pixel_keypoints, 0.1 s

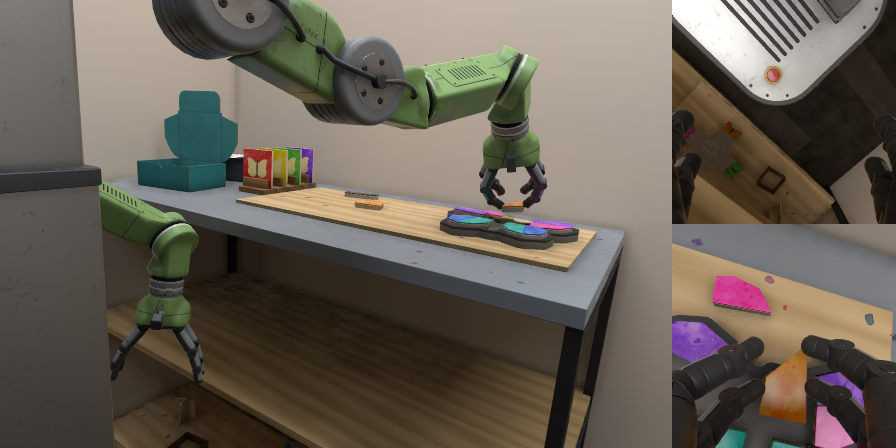R 339 -55 876, 29 68 67, 93 -4 -37, 26, tips 18 -22 146, 18 21 146, -18 24 147, -18 -23 147. L -331 274 854, -13 99 10, -97 -11 -20, 126, tips 18 74 147, 18 -74 147, -18 -74 147, -18 74 147. Base. Camera 1058, 5 -97 -22

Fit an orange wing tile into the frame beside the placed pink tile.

R677388478667466479697463474t500500500i500500500m500490497r500508498 L329624500t500500500i500500500m500500500r500500500 B500500500
